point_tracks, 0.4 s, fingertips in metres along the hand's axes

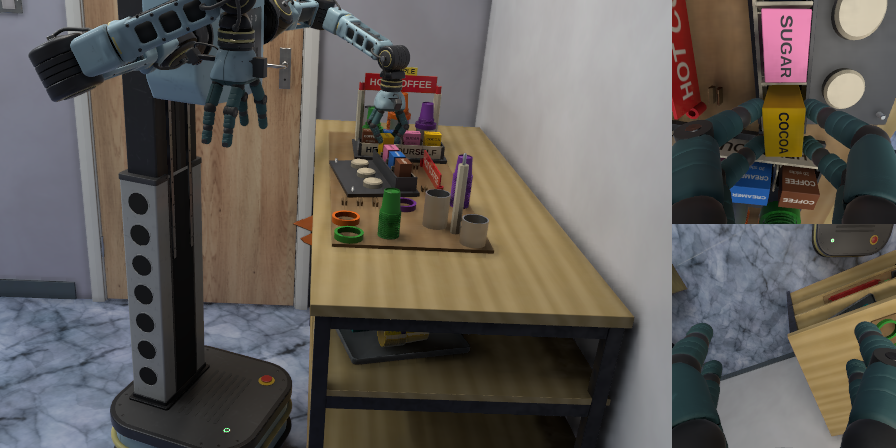R -169 -162 1169, -6 92 39, 35 -34 87, 112, tips 19 -66 131, 19 66 131, -19 66 131, -19 -66 131. L 143 -245 1948, -6 92 38, -98 1 -19, 27, tips 19 21 131, 19 -22 131, -19 -22 131, -19 22 131. Base. Camera 619, 6 -92 -39
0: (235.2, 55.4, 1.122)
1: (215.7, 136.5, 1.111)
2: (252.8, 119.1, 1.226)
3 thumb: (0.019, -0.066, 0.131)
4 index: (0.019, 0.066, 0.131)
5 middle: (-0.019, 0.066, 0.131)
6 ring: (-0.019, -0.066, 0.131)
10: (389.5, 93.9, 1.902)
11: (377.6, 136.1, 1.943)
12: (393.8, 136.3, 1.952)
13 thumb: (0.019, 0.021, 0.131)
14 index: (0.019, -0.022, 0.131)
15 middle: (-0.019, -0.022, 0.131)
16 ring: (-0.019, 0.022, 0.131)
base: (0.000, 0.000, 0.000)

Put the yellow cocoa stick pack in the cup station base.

0: (235.2, 55.4, 1.122)
1: (215.6, 136.5, 1.111)
2: (252.7, 119.1, 1.226)
10: (388.8, 99.9, 1.908)
11: (379.5, 141.9, 1.951)
12: (390.6, 142.0, 1.957)
13 thumb: (0.019, 0.014, 0.129)
14 index: (0.019, -0.010, 0.127)
15 middle: (-0.019, -0.010, 0.127)
16 ring: (-0.019, 0.010, 0.127)
